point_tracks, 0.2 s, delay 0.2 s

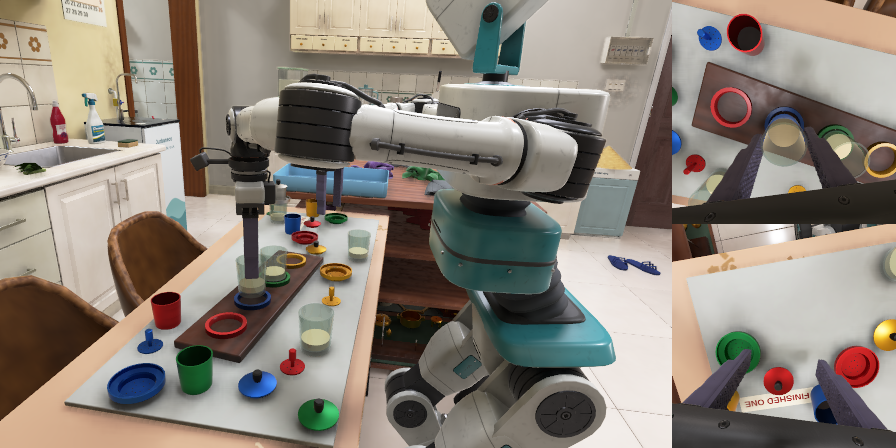R -20 -53 1263, -4 95 32, -45 27 -85, 91. L -160 76 798, -4 95 32, -20 -33 92, 58. Base. Camera 439, 4 -95 -32
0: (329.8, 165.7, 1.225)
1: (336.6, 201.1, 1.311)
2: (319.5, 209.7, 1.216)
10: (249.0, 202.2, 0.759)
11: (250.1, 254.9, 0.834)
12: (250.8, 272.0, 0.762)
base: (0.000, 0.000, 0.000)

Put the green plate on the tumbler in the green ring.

0: (336.7, 169.0, 1.296)
1: (341.7, 202.1, 1.384)
2: (327.6, 210.8, 1.287)
10: (248.9, 201.9, 0.759)
11: (250.1, 255.2, 0.831)
12: (250.7, 271.0, 0.764)
